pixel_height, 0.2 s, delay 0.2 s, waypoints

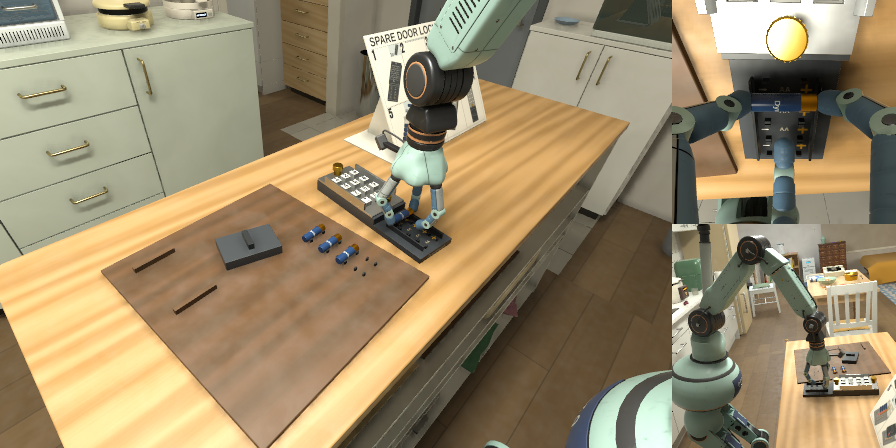R 153 426 552, 0 100 0, 98 0 19, 47, tips 0 -35 147, 31 19 147, -21 12 144. Base. Camera 467, 3 63 78, 100 -4 0

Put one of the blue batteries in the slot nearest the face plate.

R408217039500500500484t500504499i497495499m500500500 B500500500
